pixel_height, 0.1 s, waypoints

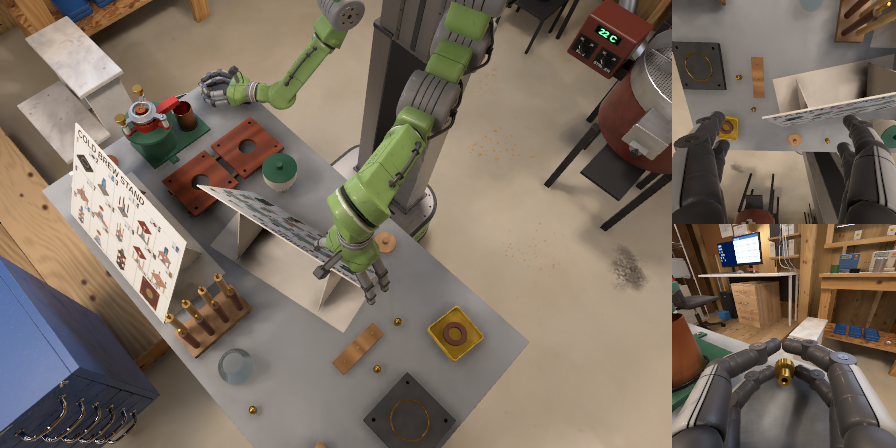R -367 1156 1005, -95 18 27, 28 0 96, 0, tips 19 -10 143, 18 6 141, -18 18 145, -18 -18 145. L 50 875 323, 0 100 0, -70 0 72, 126, tips 18 74 147, 18 -74 147, -18 -74 147, -18 74 147. Base. Camera 1188, 2 90 43, 100 -3 0

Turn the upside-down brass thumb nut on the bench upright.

R204085033500500500517t500489503i500514504m500501500r500499500 L349265313 B500500500
